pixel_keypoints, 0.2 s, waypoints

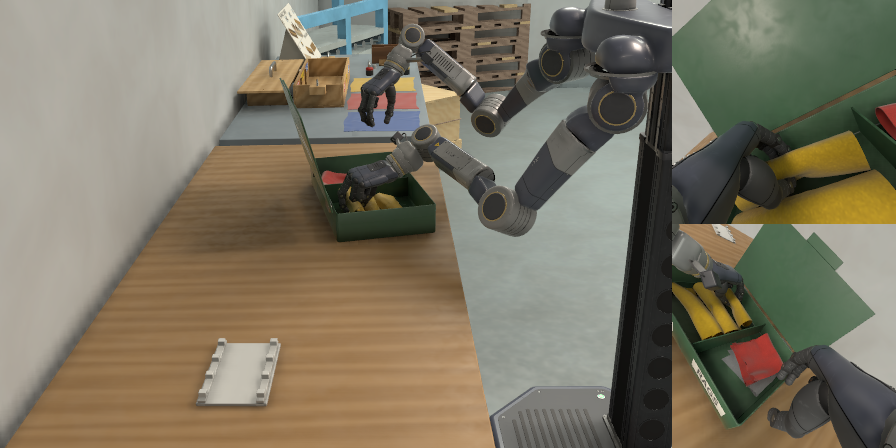R 115 -279 2071, -2 94 35, -82 18 -54, 39, tips 15 20 124, 23 74 125, 6 74 125, -10 40 66, -21 39 59. L 34 -41 1830, -37 85 38, 89 20 42, 12, tips 14 -31 123, 26 -59 126, 6 -58 125, -10 -43 56, -22 -42 51. Base. Camera 1542, -4 -92 -38

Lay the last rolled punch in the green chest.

R543278500549342499534346501t500500500l500500500 L533409500518476500511474502t505469487i495518492m499515492r500500500l501500500 B500500500
